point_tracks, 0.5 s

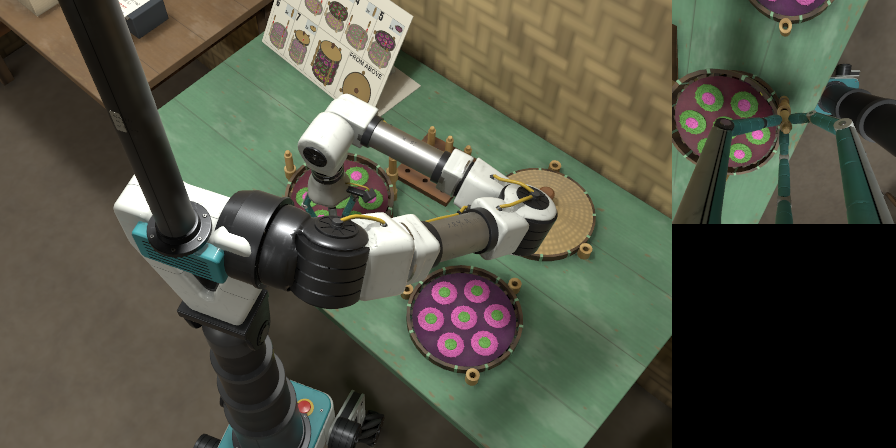R -5 15 1577, 5 54 84, -79 53 -30, 12, tips 0 -10 199, 12 7 199, -12 7 199. Base. Camera 1494, -5 -54 -84
0: (329.4, 197.3, 1.476)
1: (338.8, 226.3, 1.582)
2: (326.4, 234.6, 1.572)
3: (0.000, -0.010, 0.199)
4: (0.012, 0.007, 0.199)
5: (-0.012, 0.007, 0.199)
base: (0.000, 0.000, 0.000)

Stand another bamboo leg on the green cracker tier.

0: (329.7, 201.4, 1.487)
1: (336.6, 231.4, 1.591)
2: (328.9, 236.6, 1.585)
3: (0.000, 0.001, 0.196)
4: (-0.005, -0.001, 0.192)
5: (0.006, -0.003, 0.192)
